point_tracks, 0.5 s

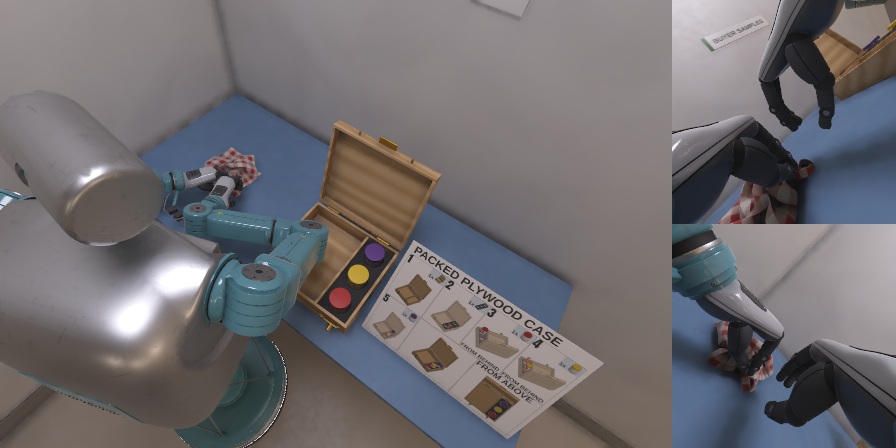R -314 -89 1057, 10 13 99, 23 -97 10, 32, tips 15 23 124, 21 70 126, 5 71 125. L -352 -119 1108, 47 25 85, -75 61 24, 0, tips 13 -41 124, 21 -46 124, 3 -48 126. Base. Camera 922, 6 -54 -84
0: (216.2, 184.9, 0.938)
1: (231.4, 202.3, 1.054)
2: (235.7, 186.1, 1.059)
3: (0.015, 0.023, 0.124)
4: (0.021, 0.070, 0.126)
5: (0.005, 0.071, 0.125)
10: (196.2, 172.4, 1.006)
11: (224.3, 188.3, 1.110)
12: (228.5, 184.4, 1.105)
13: (0.013, -0.041, 0.124)
14: (0.021, -0.046, 0.124)
15: (0.003, -0.048, 0.126)
base: (0.000, 0.000, 0.000)

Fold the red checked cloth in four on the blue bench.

0: (206.5, 188.5, 0.960)
1: (217.4, 196.4, 1.081)
2: (224.0, 181.5, 1.077)
10: (187.4, 161.9, 1.006)
11: (213.6, 182.7, 1.108)
12: (218.4, 179.5, 1.104)
13: (0.021, -0.082, 0.099)
14: (0.017, -0.021, 0.108)
15: (0.005, -0.033, 0.116)
